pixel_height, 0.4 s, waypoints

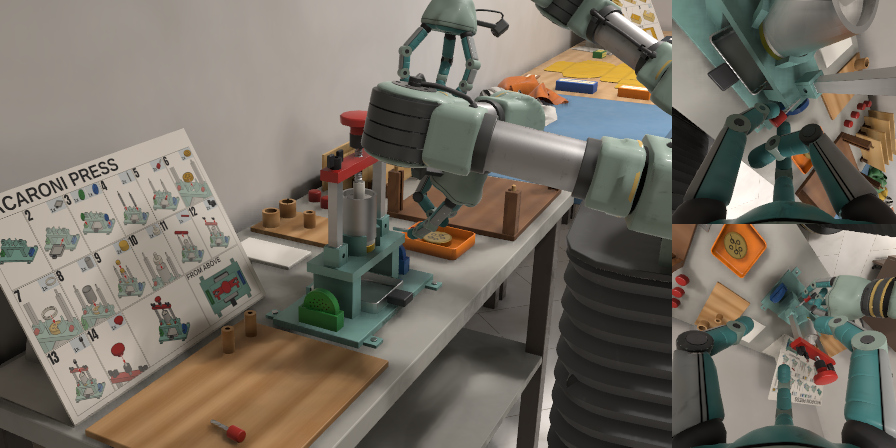R 162 299 1365, -20 96 -18, -25 -23 -94, 77, tips 0 -47 147, 40 23 146, -40 23 146. L 129 497 1258, -52 80 30, -69 -60 40, 24, tips 0 -28 102, 14 -7 150, -13 -8 150. Base. Camera 620, 0 37 93, 100 0 0

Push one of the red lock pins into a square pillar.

R446109276496464512501t500500500i500501500m500500500 L416223124500500500485t500500499i493501498m508501497 B500500500
